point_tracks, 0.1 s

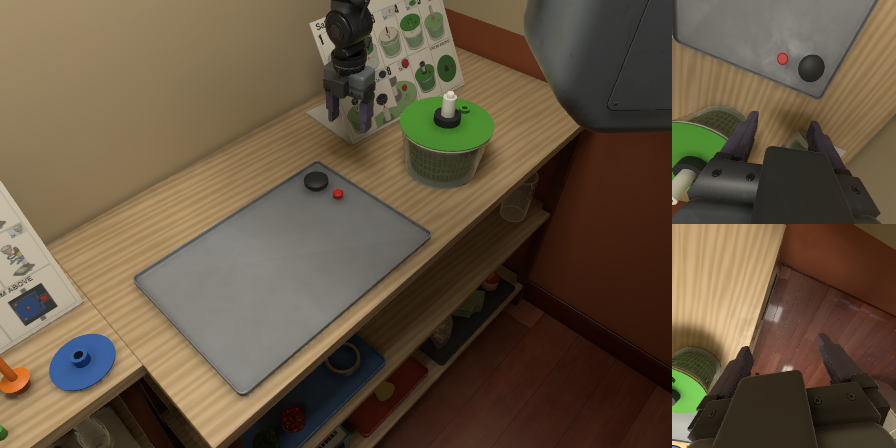R 630 -345 1142, 2 70 72, 98 15 -16, 94. L 29 -222 1126, 2 70 71, -83 -38 40, 70. Base. Camera 1693, -2 -70 -72
0: (650.9, 7.6, 1.056)
1: (600.1, 60.2, 1.151)
2: (656.6, 65.3, 1.132)
10: (348.2, 67.0, 1.040)
11: (330.9, 112.2, 1.144)
12: (366.8, 125.0, 1.107)
base: (0.000, 0.000, 0.000)

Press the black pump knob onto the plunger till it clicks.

0: (650.8, 7.5, 1.056)
1: (600.0, 60.2, 1.151)
2: (656.6, 65.2, 1.132)
10: (326.7, 85.1, 1.061)
11: (308.8, 131.6, 1.155)
12: (349.1, 137.1, 1.138)
